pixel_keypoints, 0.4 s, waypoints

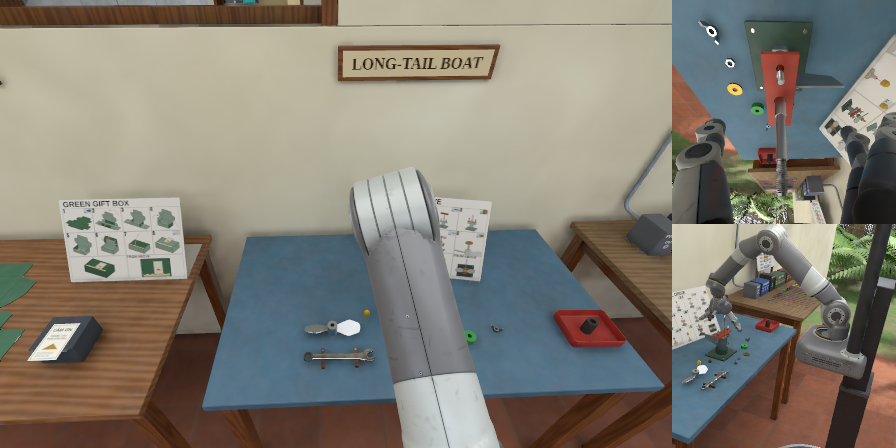R 285 184 963, 46 65 60, -2 -67 74, 152, tips 0 -93 176, 30 124 158, 0 90 178, -30 124 157. Base. Camera 927, 0 -78 -63

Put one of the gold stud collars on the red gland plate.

R588546489603614501593554482t500517500i500502499m500481501r500500500 B500500500
